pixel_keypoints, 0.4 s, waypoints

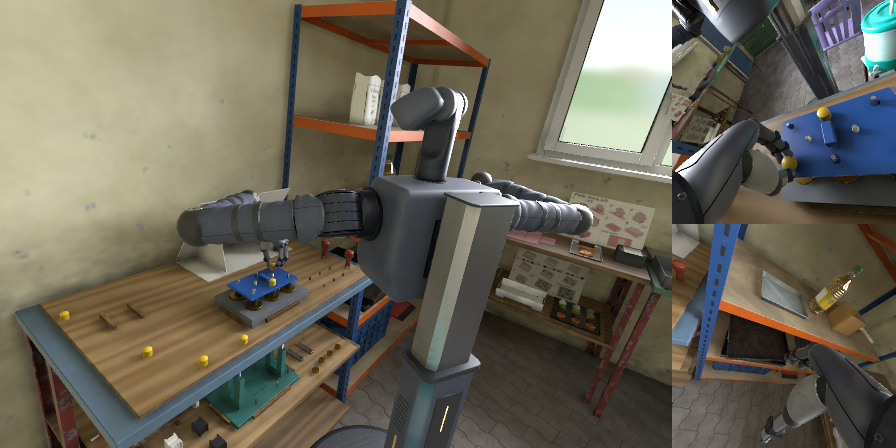R 436 -5 1387, -12 93 33, -46 -35 81, 96, tips 15 -12 123, 21 106 124, 4 106 125, -13 107 122, -28 104 102. L -208 133 1143, -12 93 34, -96 -19 19, 10, tips 15 -33 124, 23 -59 125, 6 -57 124, -10 -43 56, -22 -42 51. Base. Camera 632, 12 -94 -33

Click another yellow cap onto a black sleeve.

R614454501618504500597489500 L439512503433561502439563504t504468486i498518493m500513493r501500500l501501501 B500500499
